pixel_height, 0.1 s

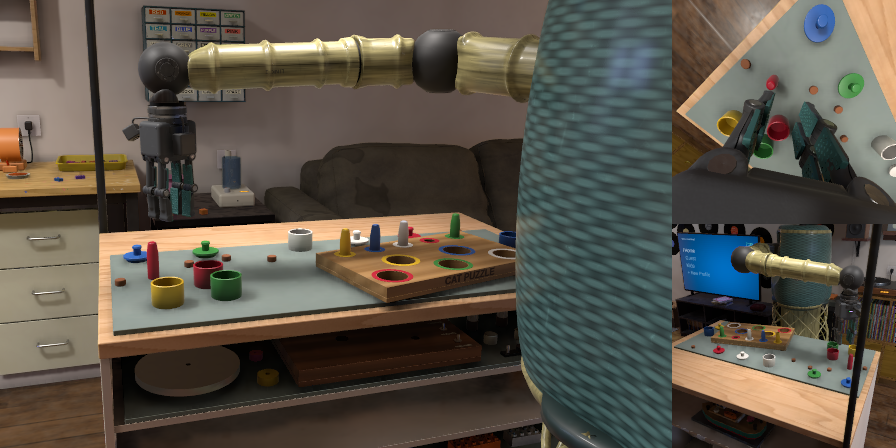R -278 244 1092, 1 100 0, 59 0 81, 36. Camera 380, 1 24 97, 100 -2 0

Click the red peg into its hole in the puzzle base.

R153215121501500501500
